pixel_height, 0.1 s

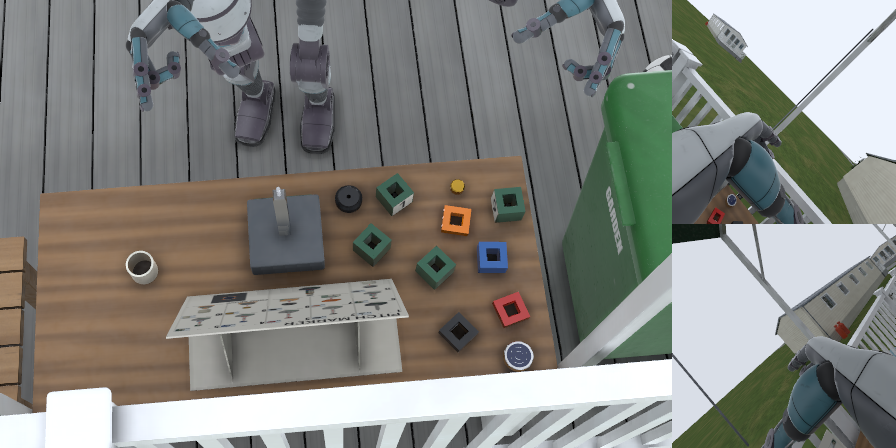R -229 1194 683, 49 17 -86, -83 -23 -52, 85, tips 21 -14 152, 21 129 153, 9 54 93. L 339 1256 758, -68 21 -70, -71 5 71, 95, tips 21 14 152, 24 -129 153, 6 -74 134. Camera 1804, -1 93 36, 100 1 0

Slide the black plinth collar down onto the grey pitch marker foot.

R187083610500500500501t500500500i500500500m500500500 L557060548500500500491t500500500i498500499m503520460
